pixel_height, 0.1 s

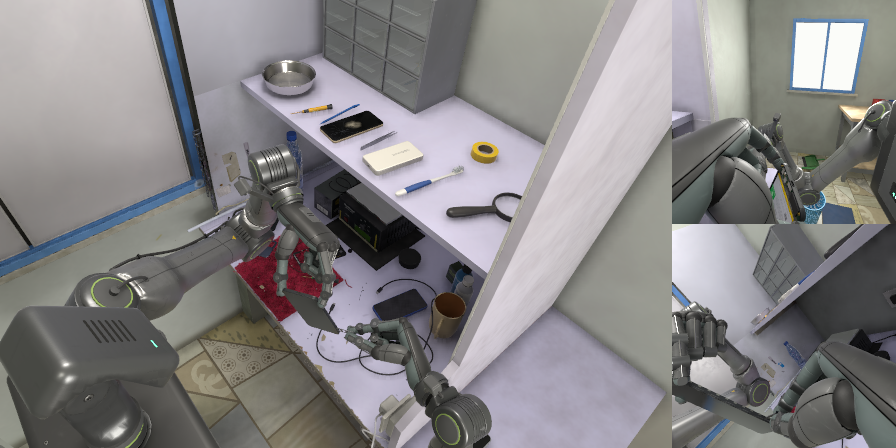R 61 789 462, -92 24 31, 29 -9 95, 0, tips 18 48 148, 20 61 149, 7 52 81, -12 49 72, -26 48 66. L -40 681 479, -12 75 -65, -87 23 43, 45, tips 18 -14 148, 18 -99 149, 8 -54 74, -12 -51 67, -26 -50 61. Camera 1131, 2 72 69, 100 -3 0

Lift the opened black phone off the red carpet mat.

R353333342500501500500t501505499i501496498m500500500r500500500l501500501 L301292451500500500485t503457489i504545489m500501501r500500500l500500500
